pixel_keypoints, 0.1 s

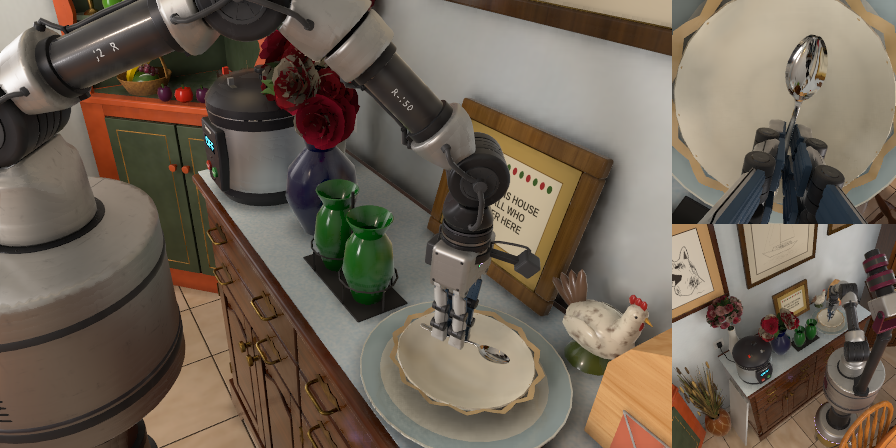R 168 152 791, 0 85 53, -61 42 -67, 7. Camera 638, -1 -85 -53

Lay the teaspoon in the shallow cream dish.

R630557497624651494618662499
